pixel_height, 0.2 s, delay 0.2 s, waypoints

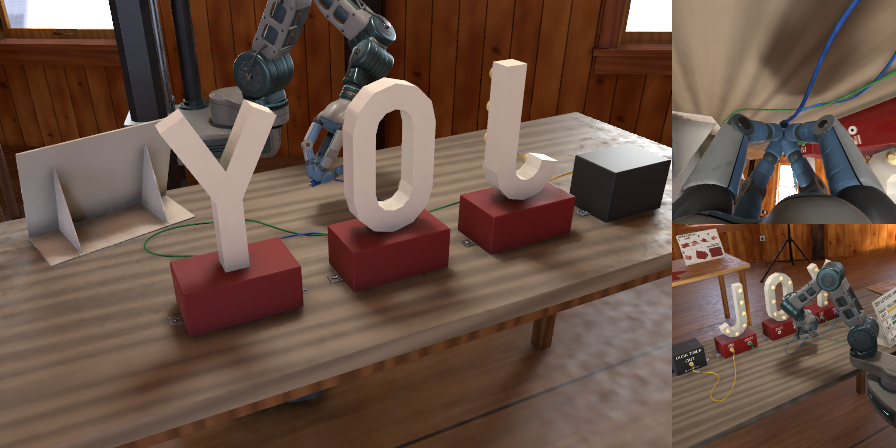R -51 501 1167, -44 74 -50, 26 -43 -86, 2, tips 0 -16 154, 15 0 154, 0 5 157, -10 0 157. Base. Camera 599, -1 47 88, 100 3 0

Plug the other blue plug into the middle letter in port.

R325181104502448501498t500523484i464500471m500459461r543500461 B500500500
